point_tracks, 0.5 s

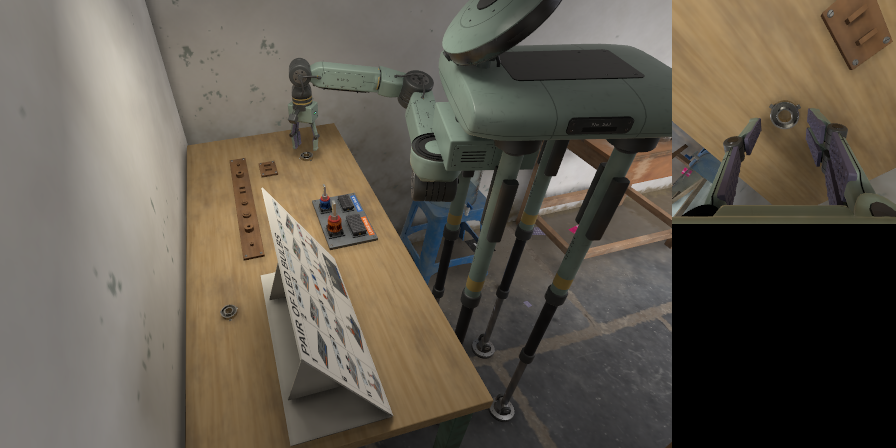R -103 -275 1426, 3 76 65, -92 -23 31, 58. Base. Camera 1657, -3 -76 -65
0: (302.2, 109.9, 1.348)
1: (315.4, 144.7, 1.414)
2: (294.9, 140.7, 1.438)
base: (0.000, 0.000, 0.000)

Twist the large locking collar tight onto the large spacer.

0: (302.3, 115.1, 1.359)
1: (315.3, 149.3, 1.426)
2: (295.0, 145.3, 1.450)
